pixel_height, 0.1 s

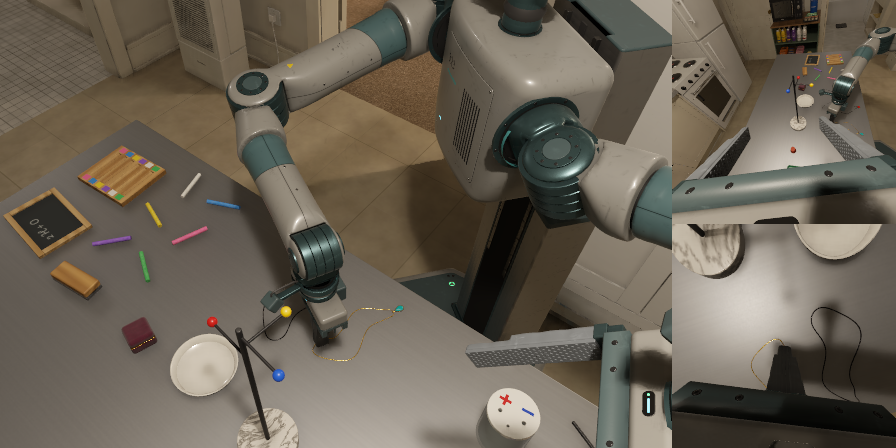R -32 907 506, 0 100 0, -43 0 90, 0. L 112 471 181, -72 64 26, 37 5 93, 128. Camera 919, 0 76 65, 100 0 0

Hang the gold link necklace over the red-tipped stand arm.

R328329027492499498501 L466421448500500500500
